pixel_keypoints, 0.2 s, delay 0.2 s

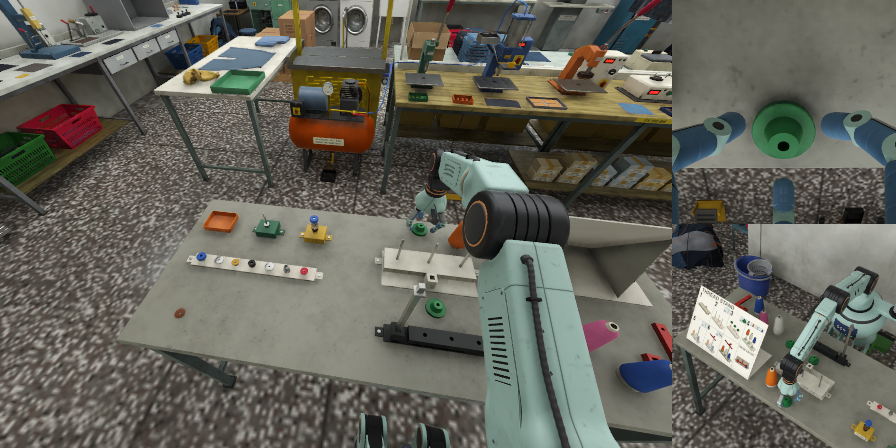R 297 0 855, 0 65 76, -78 -47 40, 63, tips 0 -40 146, 34 20 146, -34 19 146. Base. Camera 1483, 0 -65 -76

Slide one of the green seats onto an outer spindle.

R592469522592512523573497517t500501501i499500501m500500501 B500500500
